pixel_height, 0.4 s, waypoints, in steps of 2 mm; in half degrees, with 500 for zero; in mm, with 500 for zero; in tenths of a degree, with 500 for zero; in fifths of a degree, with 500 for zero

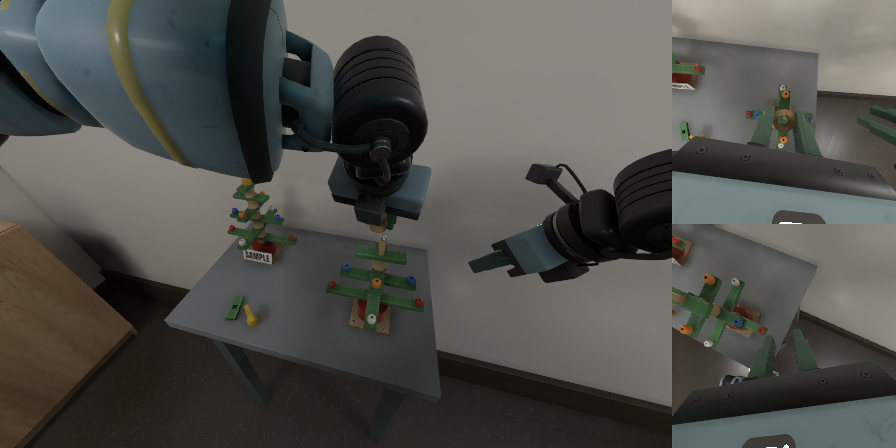R 252 284 256, -20 87 46, 92 0 39, 26. L 70 218 290, 19 87 46, 92 0 -39, 27. Base. Head 0 38. Camera 1298, 0 62 79, 100 0 0

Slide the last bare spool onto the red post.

R485261507 L387220538500500500474 B500500500
